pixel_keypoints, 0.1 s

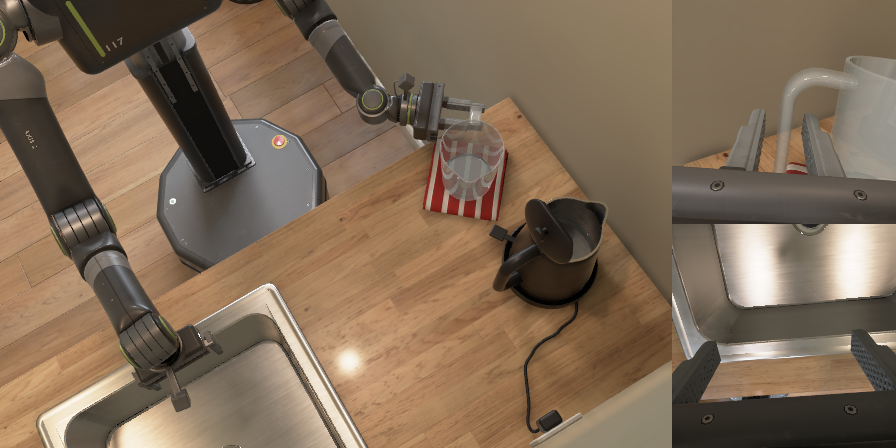R -257 244 1347, 9 34 94, -86 50 -10, 110. L 280 -212 1550, 98 14 -15, -18 91 -37, 30. Camera 1508, -9 -34 -94

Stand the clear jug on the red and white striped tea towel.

R330689500384680500318738500 L579328500
